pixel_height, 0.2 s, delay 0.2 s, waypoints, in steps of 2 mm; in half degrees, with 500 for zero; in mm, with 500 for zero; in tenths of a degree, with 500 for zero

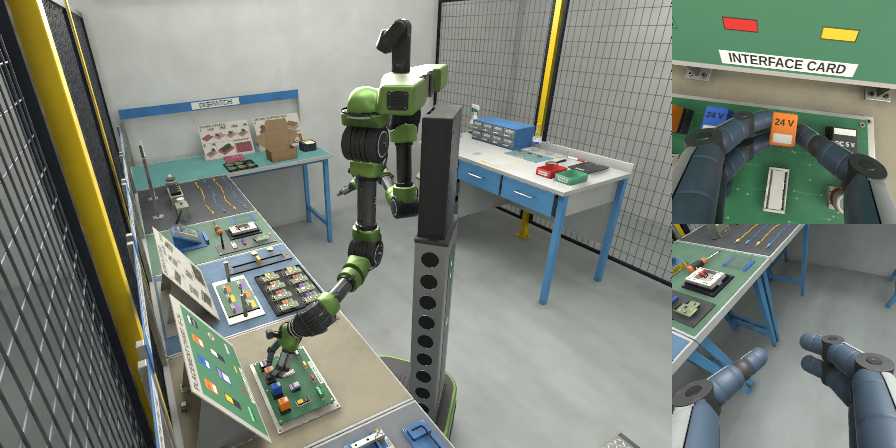R -6 793 2027, -67 57 48, 58 0 81, 30, tips 0 -24 145, 12 23 146, -12 23 146. L -240 943 965, -51 79 -33, -48 6 87, 14, tips 0 16 144, 12 -16 146, -12 -16 146. Base. Camera 1866, -2 43 90, 100 5 0

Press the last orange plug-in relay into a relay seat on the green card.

R341191537500499500501t500500500i500500501m500500501 L270372456500500500486t500475488i500526487m500525488 B500500500
